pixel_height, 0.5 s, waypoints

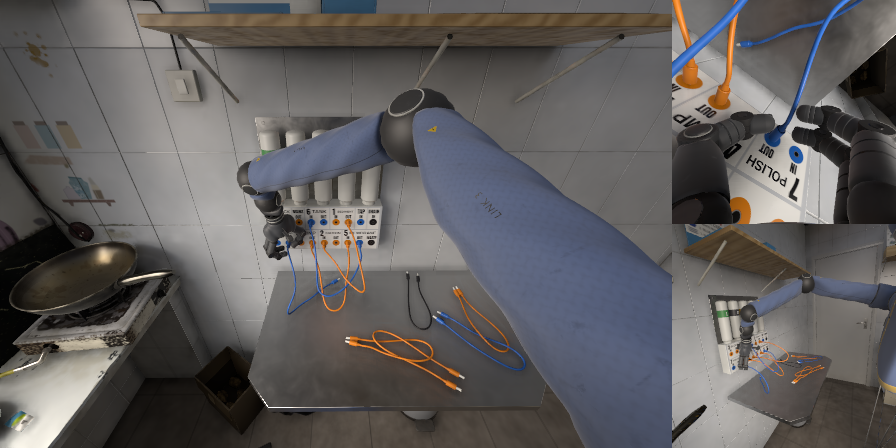R -176 564 752, 10 94 33, -83 26 -50, 22, tips 0 -22 159, 15 23 160, -15 21 161. Base. Head 7 31. Camera 772, 0 52 86, 100 0 0

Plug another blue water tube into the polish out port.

R284253261492528504498t500500500i500497500m500500500 B500500500 E500500
